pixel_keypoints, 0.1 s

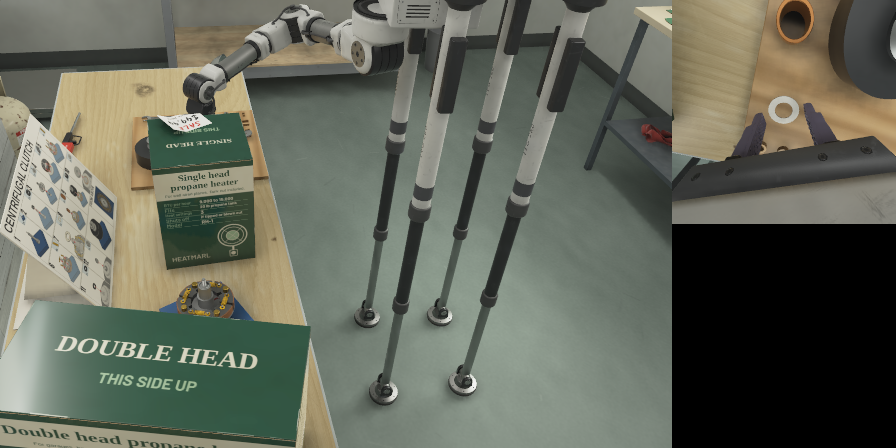R -361 -173 1726, -6 76 64, -70 -49 52, 54. Base. Camera 1035, 6 -77 -64

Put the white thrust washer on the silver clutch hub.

R366350501 B500500500
